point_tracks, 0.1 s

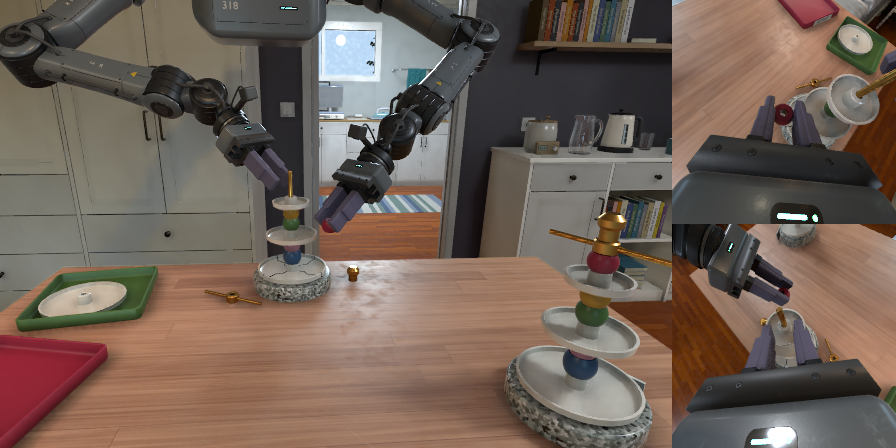R -107 -83 750, 66 73 -18, -51 26 -82, 29. L -11 -7 710, -60 76 -27, -64 -24 73, 27. Base. Camera 1186, 1 -95 -30
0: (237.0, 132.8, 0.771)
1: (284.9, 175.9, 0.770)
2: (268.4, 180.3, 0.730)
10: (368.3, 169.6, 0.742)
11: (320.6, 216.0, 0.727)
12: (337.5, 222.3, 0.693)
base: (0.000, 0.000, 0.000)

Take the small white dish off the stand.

0: (238.1, 132.3, 0.770)
1: (286.1, 175.4, 0.769)
2: (269.7, 179.7, 0.729)
10: (374.7, 196.2, 0.750)
11: (330.4, 244.0, 0.728)
12: (341.8, 249.1, 0.705)
